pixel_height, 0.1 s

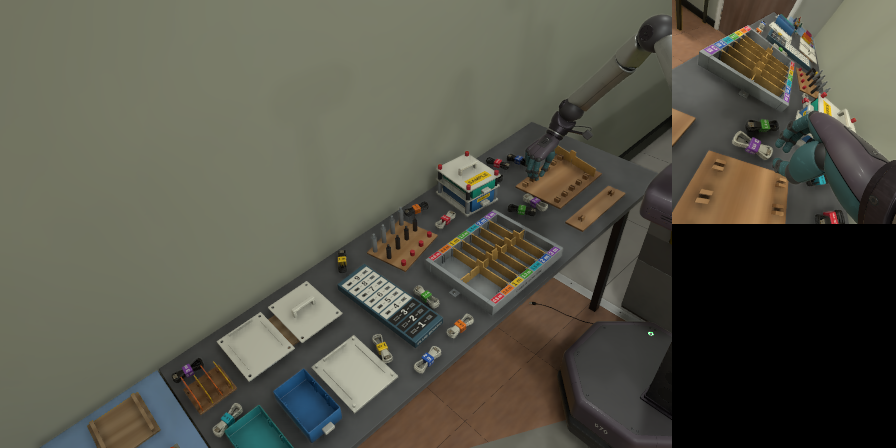R 556 1196 1497, -6 100 -5, -86 -7 -50, 15, tips 15 32 124, 24 62 125, 7 62 125, -10 40 66, -21 39 59. Base. Camera 1298, -8 66 74, 99 12 0

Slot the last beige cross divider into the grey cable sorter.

R548162102501503499501t500500500i500500500m501500500r500500499l499500499 B500500500
